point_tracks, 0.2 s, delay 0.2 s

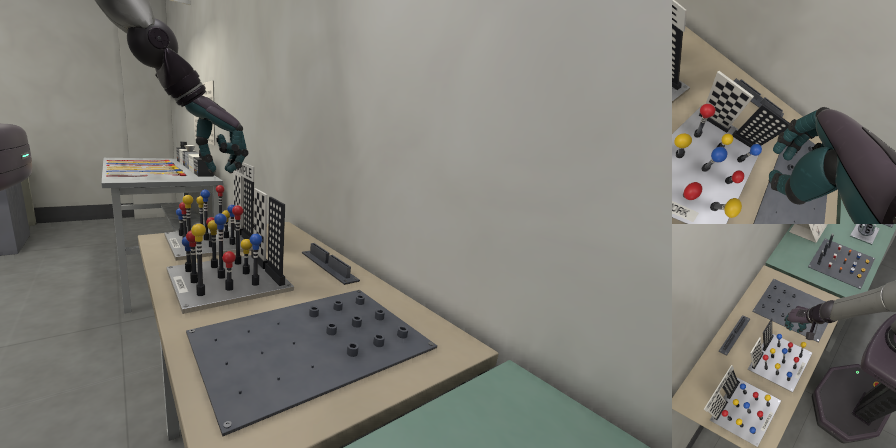R -238 -121 704, -8 96 27, 84 -8 54, 19, tips 15 30 124, 24 64 125, 6 64 125, -10 40 66, -21 39 60. Base. Camera 1208, 8 -96 -27
0: (219.2, 103.6, 0.672)
1: (210.1, 164.6, 0.694)
2: (229.5, 164.7, 0.715)
3: (0.015, 0.030, 0.124)
4: (0.024, 0.064, 0.125)
5: (0.006, 0.064, 0.125)
6: (-0.010, 0.040, 0.066)
7: (-0.021, 0.039, 0.060)
base: (0.000, 0.000, 0.000)

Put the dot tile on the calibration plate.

done
